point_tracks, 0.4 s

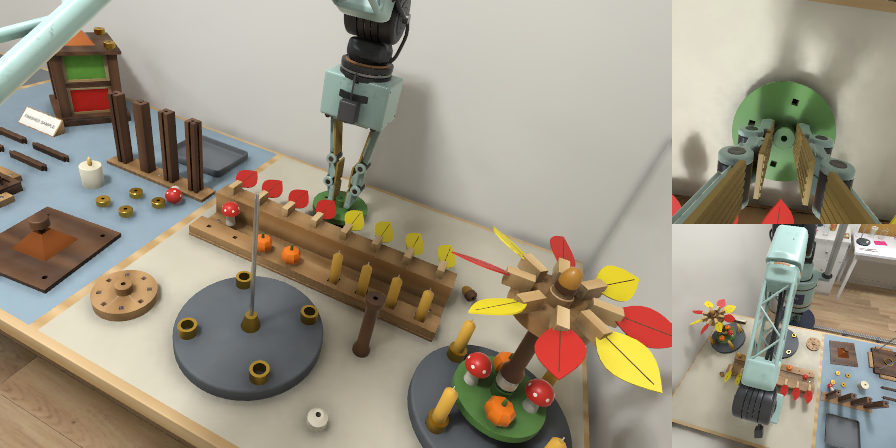R 14 -64 887, -15 81 57, 90 36 -27, 23. Camera 512, 15 -80 -58
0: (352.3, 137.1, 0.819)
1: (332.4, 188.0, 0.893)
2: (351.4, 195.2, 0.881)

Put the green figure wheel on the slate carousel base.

0: (359.3, 110.4, 0.801)
1: (341.4, 165.3, 0.875)
2: (355.7, 170.4, 0.866)
